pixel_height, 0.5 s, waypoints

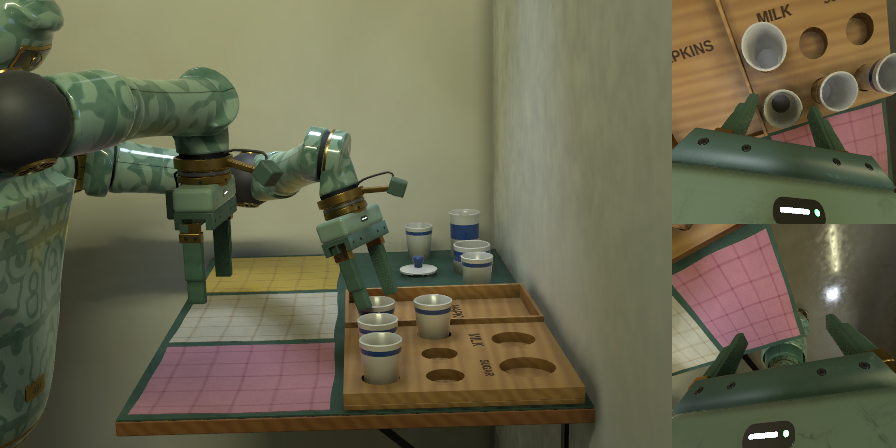R -163 300 1115, 0 100 0, -14 0 -99, 110. L 43 381 1306, 31 94 -17, -50 1 -87, 70. Base. Camera 467, -1 21 98, 100 4 0

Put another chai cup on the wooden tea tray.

R210278167 L374255120499477500504 B500500500
